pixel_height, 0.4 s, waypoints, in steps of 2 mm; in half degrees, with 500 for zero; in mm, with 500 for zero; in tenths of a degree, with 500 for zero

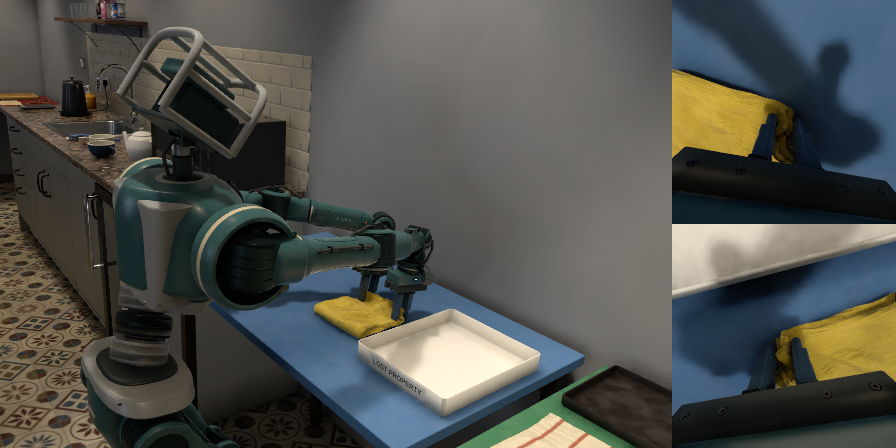R 200 690 1387, -14 99 -9, -79 -17 -59, 20. L 119 690 1491, -15 98 -10, 78 18 60, 21. Base. Camera 1507, 2 31 95, 100 -5 0

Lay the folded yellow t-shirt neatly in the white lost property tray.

R396315408499500501488 L363297408499500501488 B500500500
